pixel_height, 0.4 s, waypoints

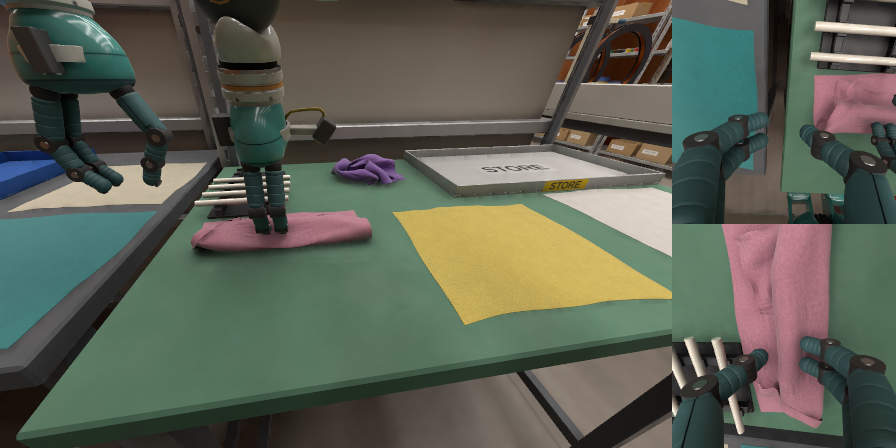R -87 165 299, -3 99 14, 13 15 -98, 31, tips 0 -24 146, 12 24 147, -12 23 147. L -249 100 276, 1 100 -2, 99 -1 16, 30, tips 0 24 146, 12 -23 147, -12 -23 146. Base. Head -9 31. Camera 200, 0 52 85, 100 0 0

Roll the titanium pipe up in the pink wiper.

R273216036500500500499t500501500i500500501m500500501 L127174101500500500501t500500500i500500500m500500500 B500500500
